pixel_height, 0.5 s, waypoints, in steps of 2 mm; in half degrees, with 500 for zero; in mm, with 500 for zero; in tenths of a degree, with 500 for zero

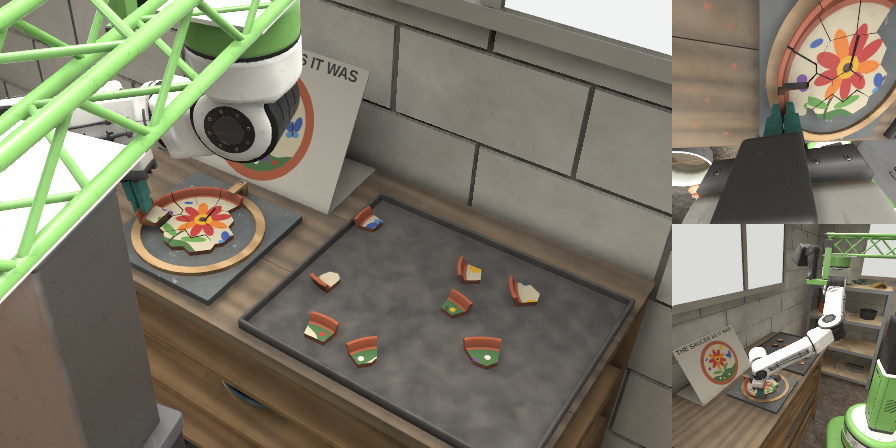R -372 1056 1350, 18 98 -5, 94 -19 -27, 7. Base. Camera 1970, 0 63 77, 100 -1 0

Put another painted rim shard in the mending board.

R144207452500500499493 B500500500
